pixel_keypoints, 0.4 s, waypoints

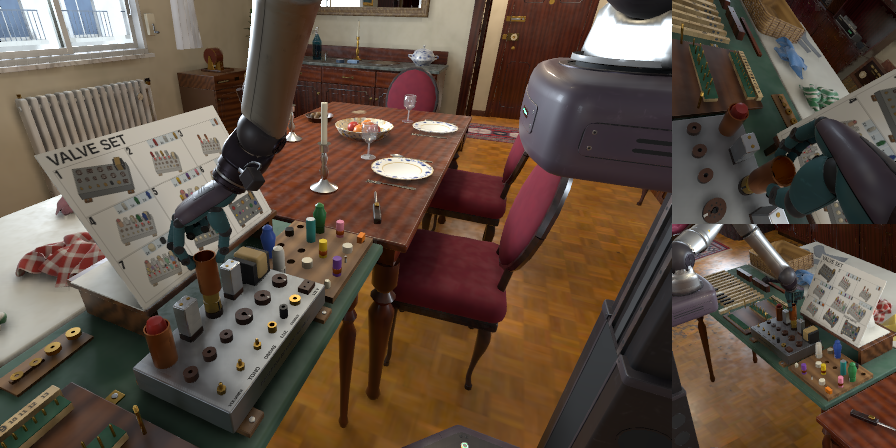R -224 58 647, -2 88 47, -96 12 -26, 31, tips 16 24 124, 23 69 126, 6 70 125, -10 43 57, -22 42 51. Base. Camera 558, 2 -87 -49

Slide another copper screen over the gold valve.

R363493539384580533363584540t500504499i500496499m500499500r500500501l501499501
